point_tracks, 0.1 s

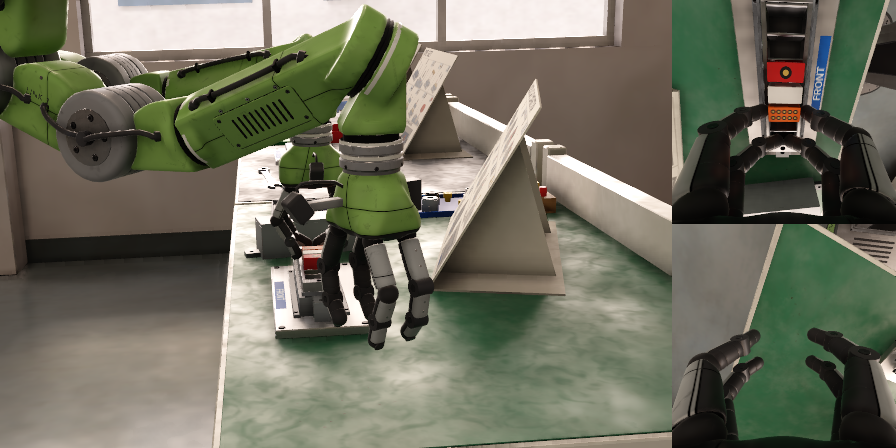R 36 93 866, 2 97 25, -50 -21 84, 52, tips 18 -34 147, 18 34 146, -18 34 147, -18 -33 146. L -33 31 1276, 1 97 25, -100 3 -8, 33, tips 19 24 146, 18 -25 147, -18 -8 142, -18 8 142. Base. Camera 412, -3 -97 -24
0: (370.8, 198.4, 0.836)
1: (392.8, 329.6, 0.836)
2: (353.4, 307.8, 0.896)
3: (0.018, -0.034, 0.147)
4: (0.018, 0.034, 0.146)
5: (-0.018, 0.034, 0.147)
6: (-0.018, -0.033, 0.146)
10: (310.6, 162.5, 1.245)
11: (293.6, 245.4, 1.273)
12: (330.6, 244.1, 1.278)
13: (0.019, 0.024, 0.146)
14: (0.018, -0.025, 0.147)
15: (-0.018, -0.008, 0.142)
16: (-0.018, 0.008, 0.142)
base: (0.000, 0.000, 0.000)

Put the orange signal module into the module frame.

0: (370.5, 198.3, 0.836)
1: (392.4, 329.5, 0.836)
2: (353.1, 307.8, 0.896)
4: (0.018, 0.034, 0.147)
6: (-0.018, -0.034, 0.146)
10: (310.4, 162.3, 1.245)
11: (290.2, 245.4, 1.273)
12: (333.8, 243.8, 1.278)
13: (0.019, 0.030, 0.146)
14: (0.018, -0.031, 0.147)
15: (-0.018, -0.022, 0.145)
16: (-0.018, 0.022, 0.145)
